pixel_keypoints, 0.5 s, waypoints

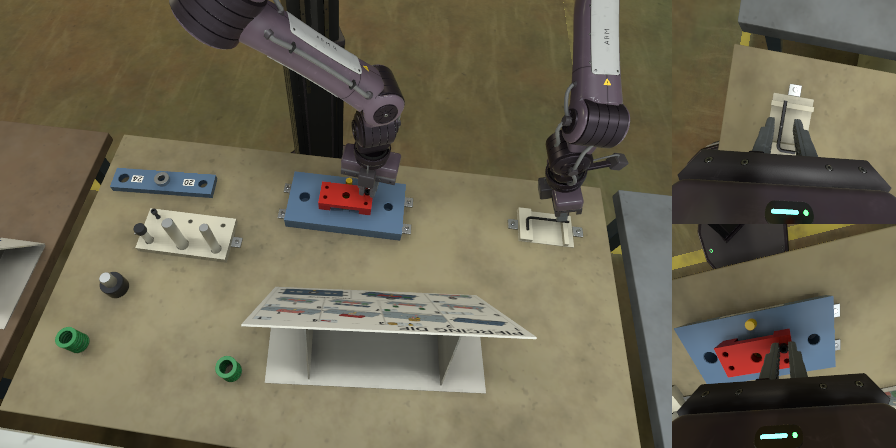R 69 -74 973, 0 47 88, 97 22 -12, 12. L 478 -32 954, 34 45 82, -6 89 -46, 26. Base. Camera 902, -1 -47 -89

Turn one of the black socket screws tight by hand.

R534399501527444502535452500 L726431500 B500500500
